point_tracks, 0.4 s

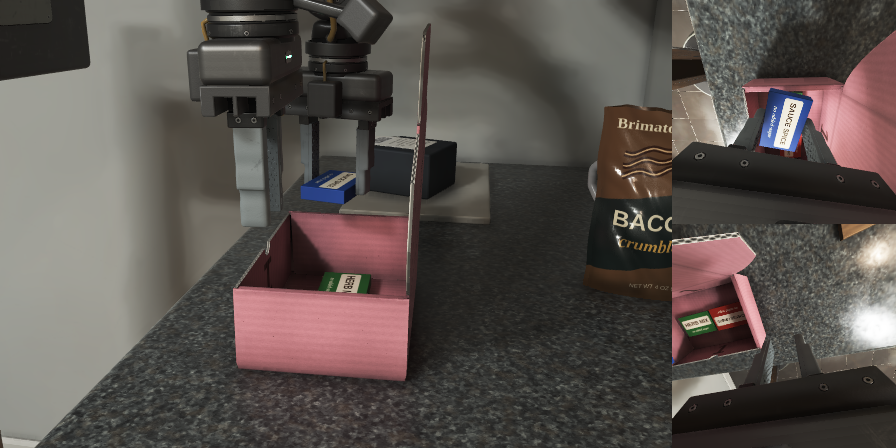R -55 -16 536, 2 95 30, -15 30 -94, 30. L 1 -49 799, -1 95 31, 92 13 -37, 51. Base. Camera 333, 0 -95 -31
0: (252.7, 36.3, 0.499)
1: (269.3, 192.5, 0.559)
2: (252.9, 211.0, 0.512)
10: (336.9, 70.0, 0.762)
11: (365.8, 182.3, 0.786)
12: (307.4, 175.7, 0.813)
base: (0.000, 0.000, 0.000)

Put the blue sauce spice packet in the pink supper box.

0: (252.4, 36.3, 0.499)
1: (269.1, 192.4, 0.559)
2: (252.7, 210.9, 0.512)
10: (335.4, 86.7, 0.688)
11: (368.9, 207.3, 0.721)
12: (302.1, 204.5, 0.730)
